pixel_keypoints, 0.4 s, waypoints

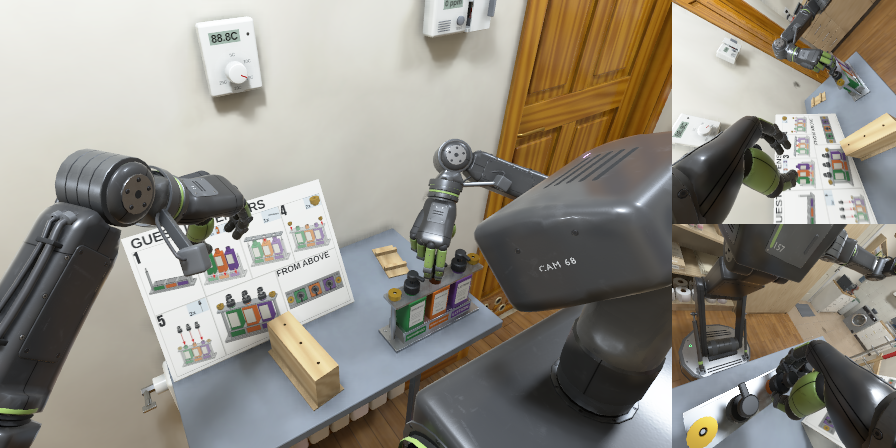R 204 89 842, 3 83 56, -42 52 -74, 24, tips 15 28 124, 24 67 125, 6 67 125, -10 43 56, -22 41 51. L -168 20 600, -18 53 83, -68 55 -49, 31, tips 15 -24 124, 24 -70 125, 6 -70 125, -10 -40 66, -21 -39 60. Base. Camera 1625, -4 -82 -58

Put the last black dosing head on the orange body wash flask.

R606495506600562499597574513t502517495i498490497m500492497r500500500l501499501 L379446500368536498399504502t500500500i499500500m500500500r500500500l500499499 B500500500
